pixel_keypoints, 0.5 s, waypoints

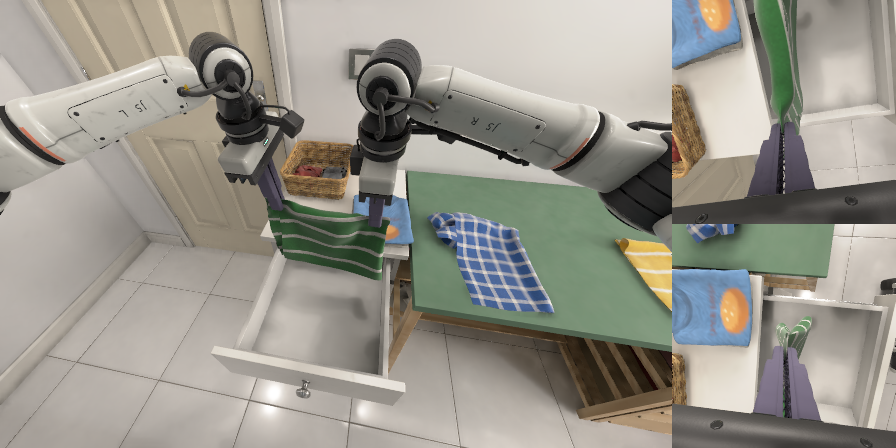R 78 -11 483, 7 58 81, -22 80 -56, 3. L -123 -46 515, 8 58 81, -22 80 -55, 3. Base. Head 0 45. Camera 1339, 0 -71 -71

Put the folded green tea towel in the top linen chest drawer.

R530505806529534755528543768 L437488774450528742451520730 B500500500 E500500
